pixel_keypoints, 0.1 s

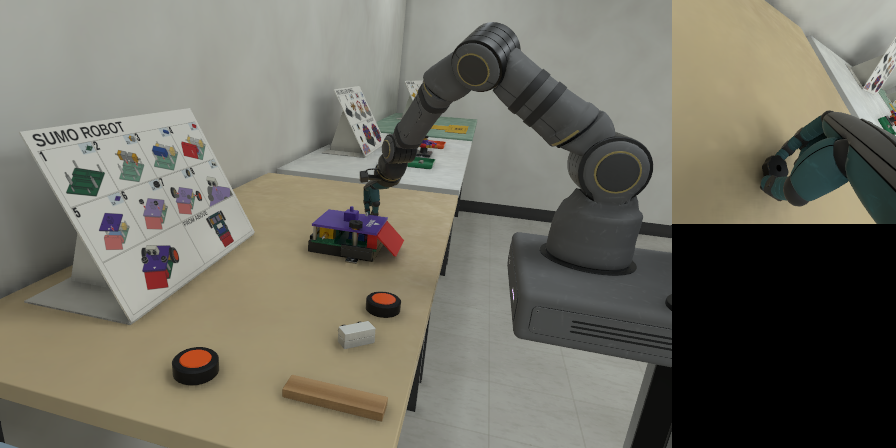R 88 -22 1223, -5 95 32, -29 -32 90, 10, tips 13 23 104, 14 55 105, 6 37 60. Base. Camera 378, 5 -95 -32

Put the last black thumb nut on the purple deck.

R537405495535476499533473492t502524491i503475490m500500498 B500500500
